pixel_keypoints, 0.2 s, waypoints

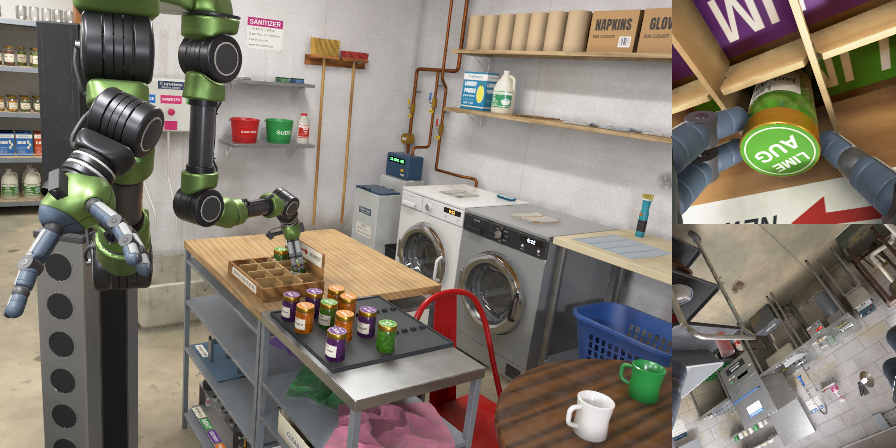R -284 63 643, 26 77 -59, 93 -35 -5, 126, tips 0 -75 146, 12 74 147, -12 74 147. L -124 128 1947, 19 95 26, -6 -25 97, 45, tips 0 30 145, 12 -31 147, -12 -31 146. Base. Camera 1549, 8 -96 -25

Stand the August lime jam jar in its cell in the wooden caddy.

R242463500 L454505500462551502462561497t500503500i500497500m500497500 B500500500
